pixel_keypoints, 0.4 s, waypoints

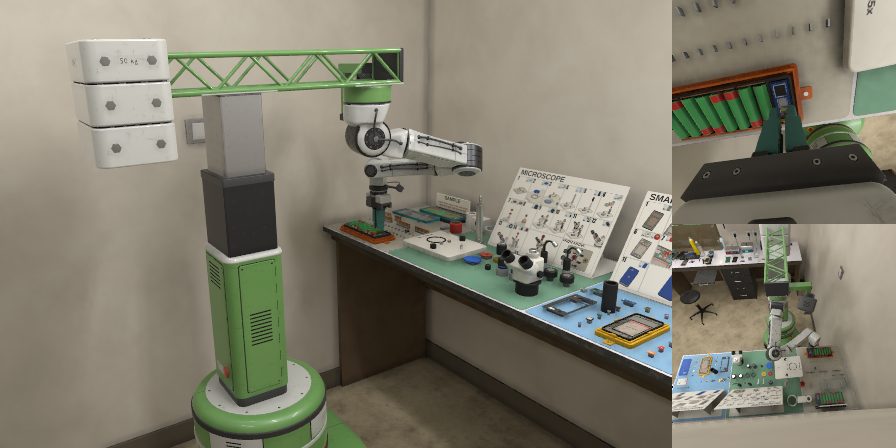R 159 5 2170, 3 96 27, 53 22 -82, 11. Base. Camera 671, -3 -96 -28

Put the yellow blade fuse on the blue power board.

R541456501540502499543504503 B500500500
